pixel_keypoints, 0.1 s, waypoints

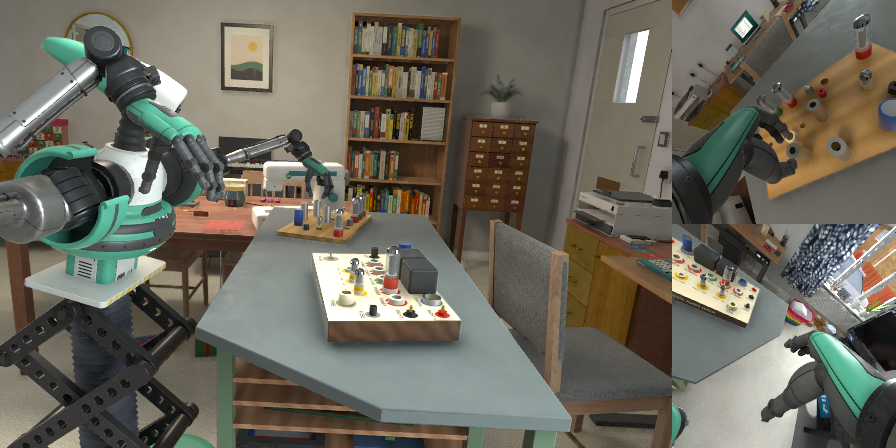R -239 -54 763, -4 97 24, 99 8 -13, 96, tips 15 -12 123, 21 106 124, 4 106 125, -13 107 122, -28 104 102. L -68 -109 1816, -5 97 24, -97 -10 22, 33, tips 15 -23 124, 24 -71 125, 6 -71 125, -10 -40 66, -21 -39 60. Base. Camera 433, 5 -97 -24

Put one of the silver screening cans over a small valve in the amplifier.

R343328499310442500381450500 L482415503475462502486463503t500498501i500503500m500503500r500500500l500500500 B500500500
